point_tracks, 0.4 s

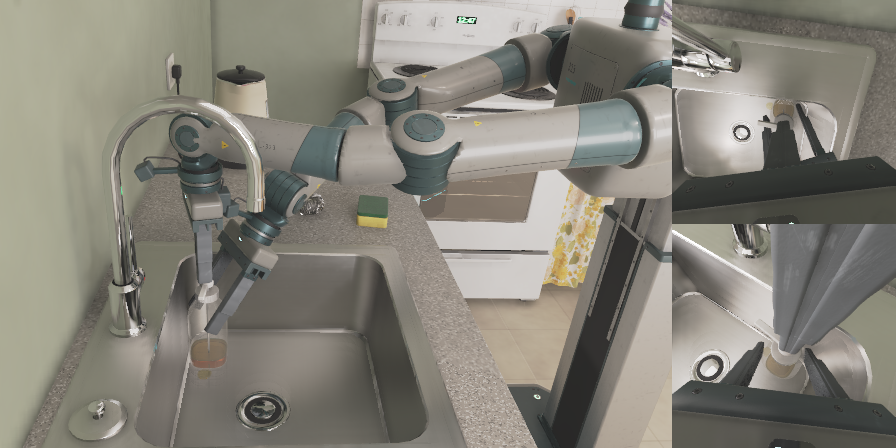R -233 161 1059, -54 83 9, -51 -42 75, 73. L -227 87 1024, -7 89 46, -34 -45 83, 0. Camera 1478, 7 -89 -45
0: (239.9, 257.2, 1.048)
1: (213.9, 327.3, 1.024)
2: (195.5, 299.5, 1.094)
10: (200.9, 211.3, 0.970)
11: (202.6, 270.7, 1.033)
12: (204.4, 276.7, 1.016)

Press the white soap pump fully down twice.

0: (240.3, 256.9, 1.047)
1: (212.6, 324.7, 1.029)
2: (197.1, 301.1, 1.088)
10: (201.1, 202.4, 0.962)
11: (202.6, 262.8, 1.025)
12: (204.4, 268.7, 1.009)
